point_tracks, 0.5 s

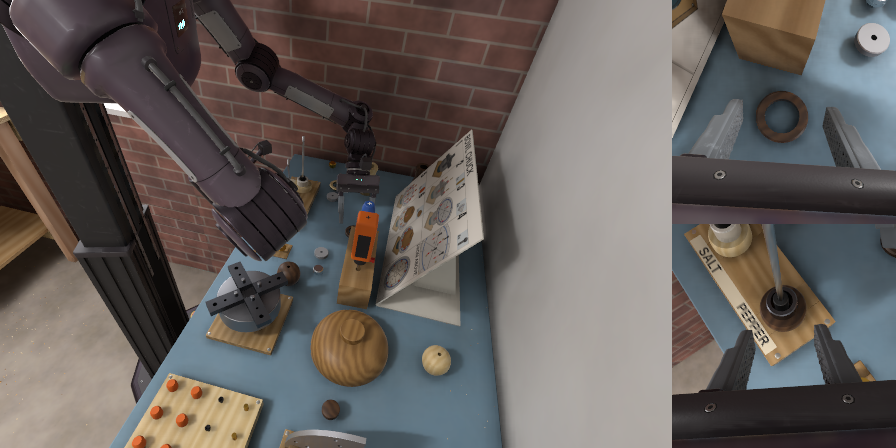R -161 -63 919, 37 30 88, 72 51 -48, 50. L 54 -12 964, -5 100 7, -100 -4 -6, 69. Base. Camera 680, 8 -73 -67
0: (245.5, 179.9, 0.814)
1: (264.4, 192.5, 0.936)
2: (281.7, 205.4, 0.903)
10: (357.1, 174.2, 0.955)
11: (338.5, 217.9, 0.961)
12: (370.9, 219.4, 0.966)
base: (0.000, 0.000, 0.000)

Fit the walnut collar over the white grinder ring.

0: (245.5, 179.9, 0.814)
1: (264.4, 192.6, 0.936)
2: (281.7, 205.4, 0.902)
10: (356.3, 183.4, 0.965)
11: (339.1, 226.7, 0.972)
12: (369.0, 227.9, 0.977)
